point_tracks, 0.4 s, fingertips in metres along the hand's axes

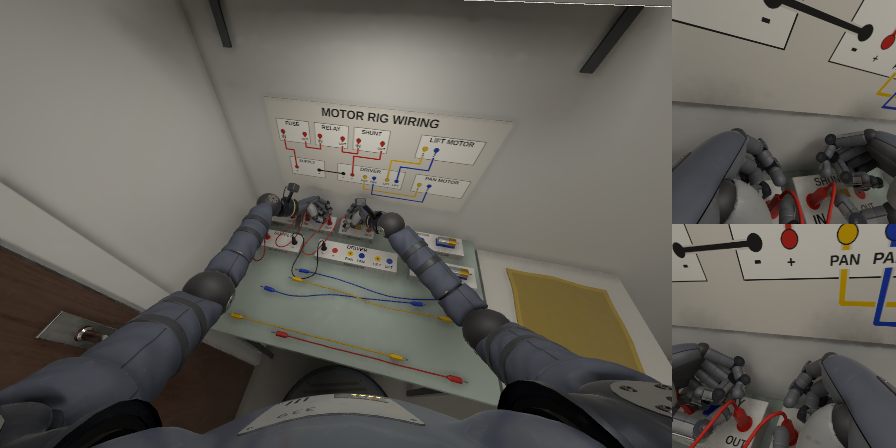R 30 -15 792, -67 35 66, 22 -75 62, 10, tips 18 29 106, 18 64 108, 6 44 73, -10 41 66, -21 39 59. L -18 -24 798, 78 57 27, -24 67 -70, 5, tips 18 -32 107, 18 -61 108, 7 -43 74, -10 -41 66, -21 -39 59. Base. Camera 676, 0 -63 -78
0: (369.7, 205.2, 0.713)
1: (342.7, 222.0, 0.782)
2: (344.3, 215.7, 0.801)
3 thumb: (0.018, 0.029, 0.106)
4 index: (0.018, 0.064, 0.108)
5 middle: (0.006, 0.044, 0.073)
6 ring: (-0.010, 0.041, 0.066)
7 little: (-0.021, 0.039, 0.059)
10: (302.3, 196.1, 0.765)
11: (329.0, 218.6, 0.789)
12: (330.8, 214.1, 0.806)
13 thumb: (0.018, -0.032, 0.107)
14 index: (0.018, -0.061, 0.108)
15 middle: (0.007, -0.043, 0.074)
16 ring: (-0.010, -0.041, 0.066)
17 little: (-0.021, -0.039, 0.059)
base: (0.000, 0.000, 0.000)

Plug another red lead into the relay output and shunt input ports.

0: (372.1, 201.1, 0.700)
1: (346.3, 220.1, 0.773)
2: (348.0, 213.5, 0.792)
3 thumb: (0.018, 0.029, 0.107)
4 index: (0.017, 0.067, 0.108)
6 ring: (-0.010, 0.041, 0.065)
7 little: (-0.021, 0.040, 0.059)
10: (300.6, 192.2, 0.754)
11: (326.6, 215.9, 0.783)
12: (328.5, 211.2, 0.801)
14 index: (0.018, -0.063, 0.108)
15 middle: (0.006, -0.043, 0.074)
16 ring: (-0.010, -0.040, 0.066)
